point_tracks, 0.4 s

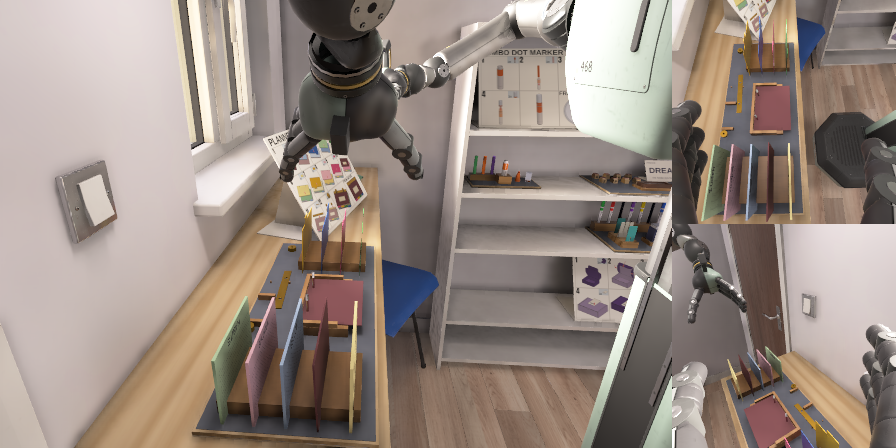R 52 -267 835, -56 38 -74, -83 -21 52, 126, tips 0 -75 145, 23 74 147, 0 74 147, -23 74 147. L 18 -73 480, 6 38 92, 99 12 -11, 126, tips 0 76 145, 23 -74 147, 0 -74 147, -23 -74 147. Base. Camera 455, 0 -92 -38
0: (387.6, 84.9, 0.923)
1: (392.6, 94.3, 0.797)
2: (331.2, 91.5, 0.873)
3: (0.000, -0.075, 0.145)
4: (0.023, 0.074, 0.147)
5: (0.000, 0.074, 0.147)
6: (-0.023, 0.074, 0.147)
10: (346.5, 92.2, 0.369)
11: (412.4, 167.8, 0.471)
12: (289.7, 154.8, 0.488)
13: (0.000, 0.076, 0.145)
14: (0.023, -0.074, 0.147)
15: (0.000, -0.074, 0.147)
16: (-0.023, -0.074, 0.147)
base: (0.000, 0.000, 0.000)

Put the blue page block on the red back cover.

0: (381.8, 86.7, 0.920)
1: (388.1, 101.0, 0.799)
2: (327.5, 96.9, 0.866)
3: (0.000, -0.069, 0.145)
4: (0.023, 0.067, 0.147)
5: (0.000, 0.067, 0.147)
6: (-0.023, 0.067, 0.147)
10: (328.6, 110.0, 0.384)
11: (393.6, 178.3, 0.487)
12: (280.0, 167.7, 0.502)
13: (0.000, 0.068, 0.145)
14: (0.023, -0.066, 0.147)
15: (0.000, -0.066, 0.147)
16: (-0.023, -0.066, 0.147)
